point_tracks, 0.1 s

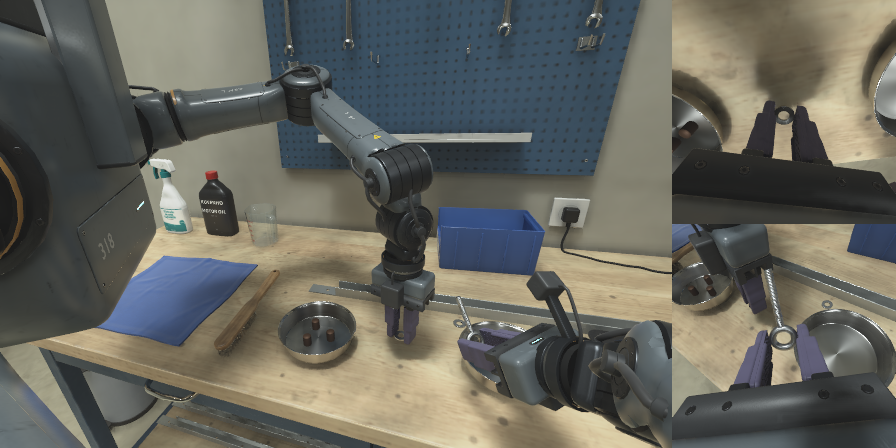R 206 173 456, -26 17 95, 91 -28 30, 31. L 117 191 568, 6 93 36, 79 18 -59, 23. Base. Camera 452, -5 -92 -38
0: (554.7, 365.0, 0.341)
1: (464.3, 350.7, 0.448)
2: (491.8, 336.8, 0.463)
10: (401.6, 271.0, 0.525)
11: (411.4, 334.3, 0.556)
12: (389.8, 325.3, 0.581)
base: (0.000, 0.000, 0.000)

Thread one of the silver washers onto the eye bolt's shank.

0: (554.4, 364.7, 0.342)
1: (472.2, 346.4, 0.453)
2: (483.9, 340.6, 0.459)
10: (402.0, 246.2, 0.515)
11: (411.0, 312.3, 0.543)
12: (400.4, 309.2, 0.556)
